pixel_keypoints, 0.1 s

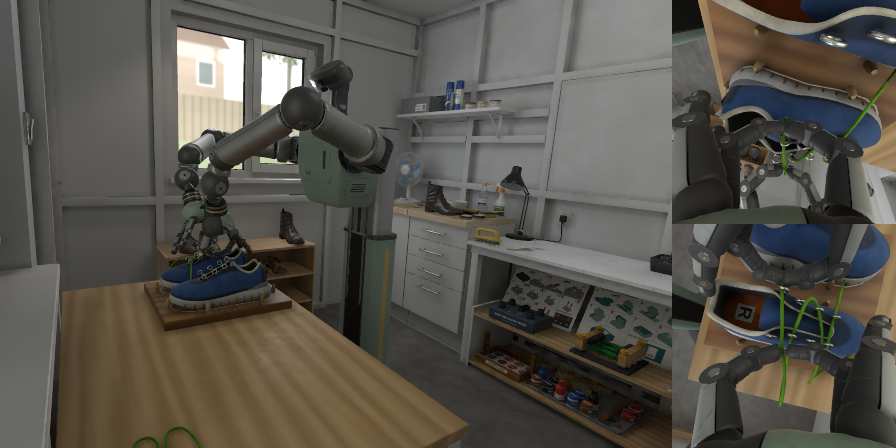R -408 71 1249, 32 93 -19, -63 7 -77, 4, tips 0 -12 129, 23 94 136, 0 10 130, -23 94 136. L -347 95 1200, -7 88 48, -75 27 -61, 0, tips 0 8 129, 23 -86 142, 0 -4 131, -23 -80 144. Base. Camera 1216, 5 -98 -17

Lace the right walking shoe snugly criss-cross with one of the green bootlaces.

R359480505374531504363533497t500494500i500505495m500507500r500509493 L382488500381544496387541496t500491494i500503501m500514490r500501501 B500500500
